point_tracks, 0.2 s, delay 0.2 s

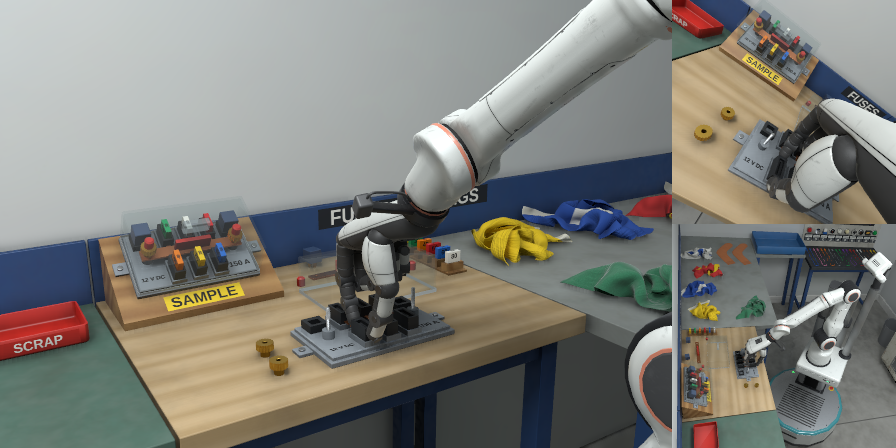R 40 134 929, -5 96 28, -49 -27 83, 18, tips 22 40 177, 22 95 178, 10 64 89, -14 61 79, -31 60 72. Base. Camera 415, -2 -97 -26
0: (369.0, 236.9, 0.896)
1: (371.0, 324.1, 0.913)
2: (356.5, 313.5, 0.945)
3: (0.022, 0.040, 0.177)
4: (0.022, 0.095, 0.178)
5: (0.010, 0.064, 0.089)
6: (-0.014, 0.061, 0.079)
7: (-0.031, 0.060, 0.072)
base: (0.000, 0.000, 0.000)

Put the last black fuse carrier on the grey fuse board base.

0: (368.9, 237.0, 0.896)
1: (372.0, 324.9, 0.911)
2: (355.5, 312.8, 0.948)
3: (0.021, 0.037, 0.177)
4: (0.021, 0.100, 0.178)
5: (0.009, 0.064, 0.089)
7: (-0.030, 0.059, 0.072)
